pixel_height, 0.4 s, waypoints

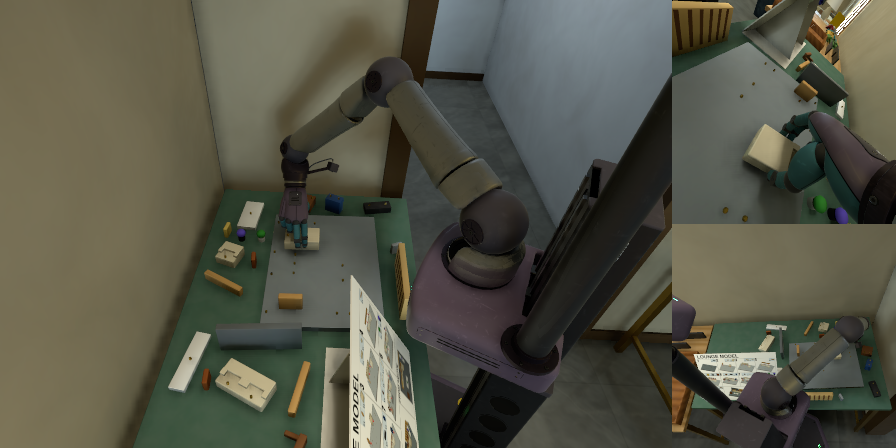R -60 834 849, 3 100 -1, 1 -1 -100, 53, tips 16 13 124, 24 81 125, 7 81 125, -10 43 56, -22 42 50. Base. Camera 889, 3 68 73, 100 -4 0

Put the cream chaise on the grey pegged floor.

R301233058500500500485t502524496i498489499m499488498r500500500l501500500 B500500500
